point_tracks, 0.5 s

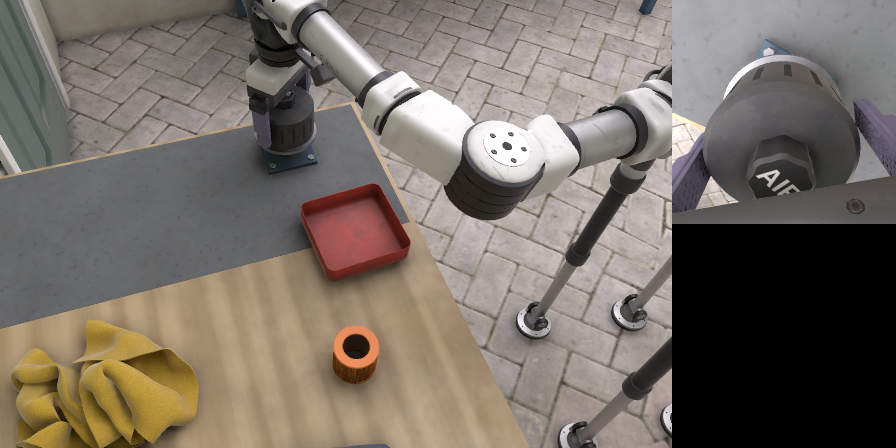R -82 -169 984, -2 59 80, -49 70 -53, 103. Camera 1575, 3 -59 -80
0: (279.2, 53.0, 0.887)
1: (303.4, 92.1, 1.016)
2: (261.3, 139.6, 0.951)

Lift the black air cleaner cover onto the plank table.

0: (279.1, 53.0, 0.887)
1: (299.7, 95.9, 1.011)
2: (265.5, 135.1, 0.957)
